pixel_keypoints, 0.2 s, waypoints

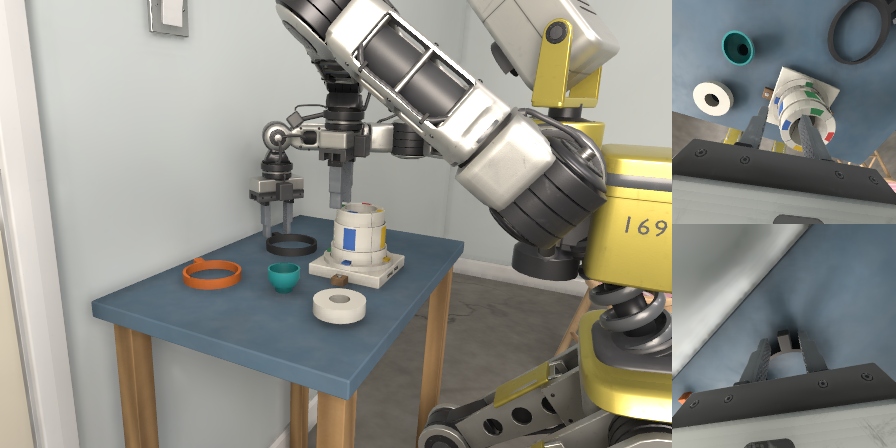R -132 14 1093, -3 96 26, 82 -12 55, 40. L 8 -45 862, -3 96 27, 31 -25 92, 44. Base. Camera 333, 4 -96 -27

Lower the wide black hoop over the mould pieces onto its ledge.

R440434502436513512444512492 L481363496480456519479477470 B500500500
